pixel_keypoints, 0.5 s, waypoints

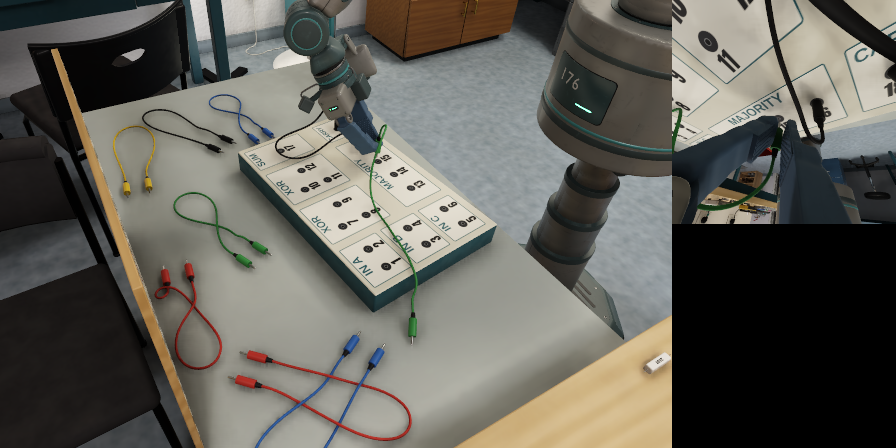R 70 -153 968, 47 68 56, 25 -71 66, 10. Base. Camera 1402, 3 -72 -70

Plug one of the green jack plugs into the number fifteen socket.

R507313509535393510537384504
